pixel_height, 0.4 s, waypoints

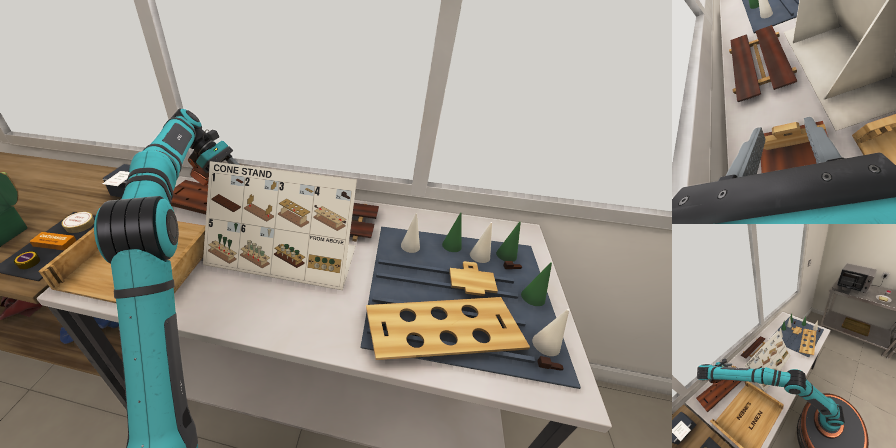R -314 577 990, 69 67 -26, -36 1 -93, 53. Camera 700, 0 61 79, 100 -1 0

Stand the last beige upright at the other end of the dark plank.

R255155202518516498527
